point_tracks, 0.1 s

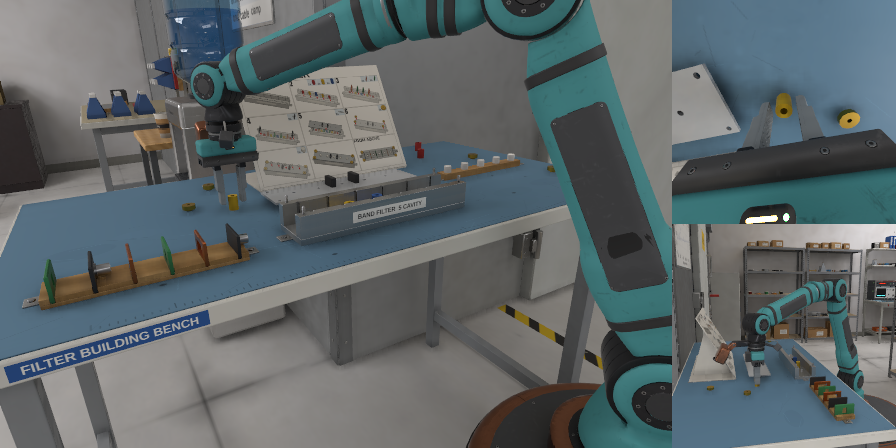R -216 -57 921, 3 94 35, -88 19 -44, 31. Camera 295, -4 -93 -36
0: (224.6, 137.9, 0.879)
1: (243.4, 193.7, 0.932)
2: (219.3, 197.8, 0.910)

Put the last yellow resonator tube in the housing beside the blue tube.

0: (224.3, 138.0, 0.878)
1: (236.2, 194.8, 0.925)
2: (226.7, 196.5, 0.917)
